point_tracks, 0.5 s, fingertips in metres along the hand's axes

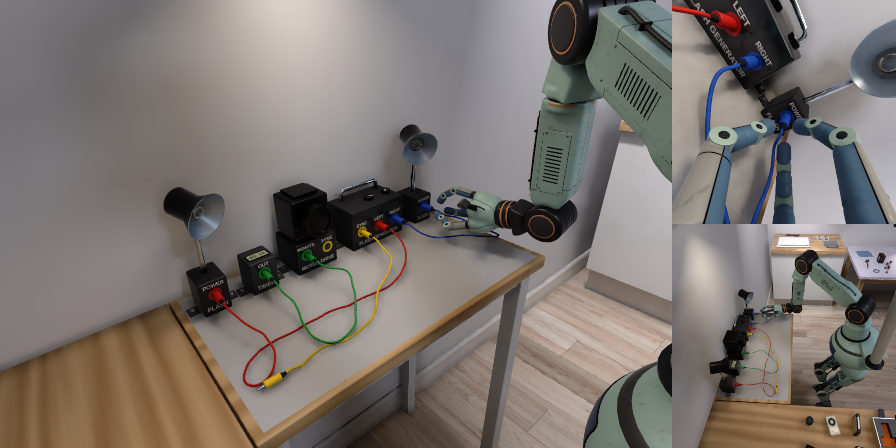R 261 -36 982, -61 -10 79, 56 -76 34, 25, tips 0 -20 147, 17 10 146, -18 10 146. Base. Camera 494, -6 -89 -46
0: (488.0, 211.9, 0.888)
1: (438.7, 214.9, 0.975)
2: (447.4, 201.1, 0.989)
3 thumb: (0.000, -0.020, 0.147)
4 index: (0.017, 0.010, 0.146)
5 middle: (-0.018, 0.010, 0.146)
base: (0.000, 0.000, 0.000)

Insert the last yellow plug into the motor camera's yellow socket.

0: (475.8, 199.5, 0.815)
1: (422.5, 220.3, 0.883)
2: (425.4, 205.2, 0.906)
5 middle: (-0.017, 0.010, 0.146)
